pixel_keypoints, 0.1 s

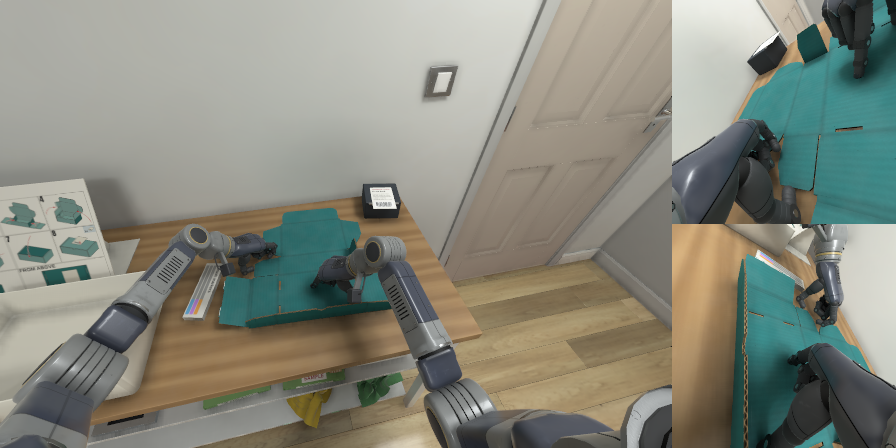R -9 185 742, 0 72 70, -92 -28 29, 75, tips 14 -15 121, 15 107 123, 6 44 74, -10 40 66, -22 39 60. L -221 121 825, 10 65 75, -73 56 -39, 31, tips 14 -15 107, 16 -78 107, 6 -44 75, -10 -40 66, -21 -39 60. Base. Camera 658, 0 -72 -69

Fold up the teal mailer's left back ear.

R495564507509612510482597503t500507502i502503499m500500500l500500500 L414523503422567505434553500t505497499i500500500m500500500l500500500 B500500500
